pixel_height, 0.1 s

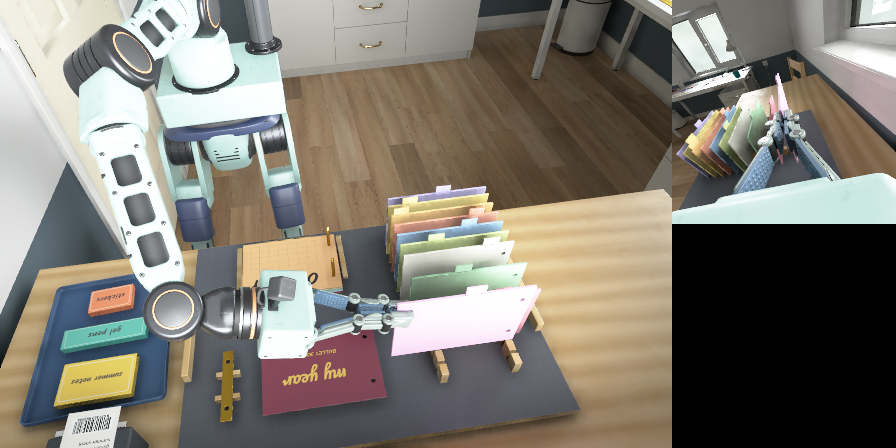R 56 530 340, 95 27 14, 14 0 -99, 3. Base. Camera 745, -3 72 69, 100 5 0

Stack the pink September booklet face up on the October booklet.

R349314229500499499497 B500500500
